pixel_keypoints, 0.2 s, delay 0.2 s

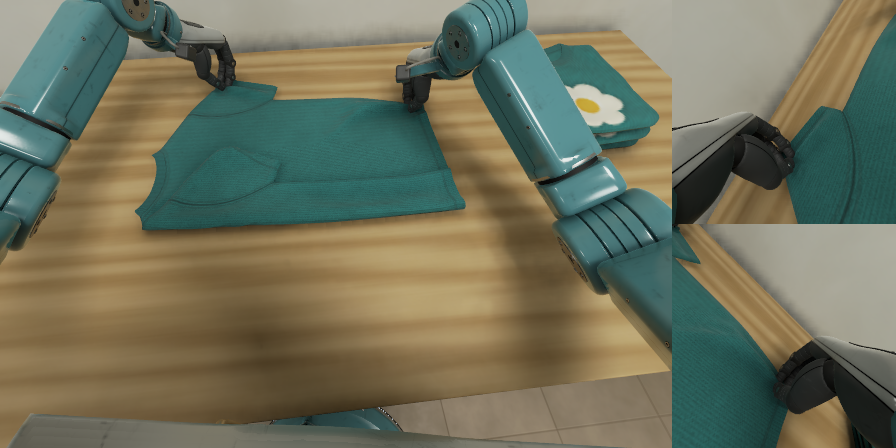R 142 -219 574, 0 49 87, -11 -87 48, 0, tips 16 44 120, 21 57 123, 4 57 122. L -225 -273 606, 1 48 88, -39 81 -44, 0, tips 16 -45 119, 23 -57 123, 4 -56 122. Base. Camera 1196, 0 -51 -86

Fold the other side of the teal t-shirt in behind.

R592234501576335500574324500t503525486i499478491m500492497 L360202501382302501387293501t503475487i496522491m501509498 B500500500
